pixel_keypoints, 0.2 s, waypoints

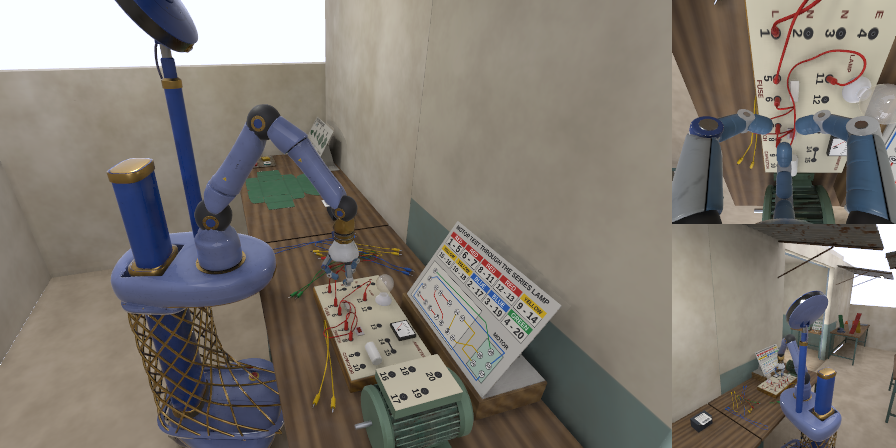R 23 176 1201, -1 88 48, 97 11 -20, 28, tips 0 -22 133, 19 11 132, -19 11 133. Base. Camera 909, 1 -88 -48

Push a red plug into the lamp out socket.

R500511585493552587508559575t500500500i500500500m500499500 B500500500
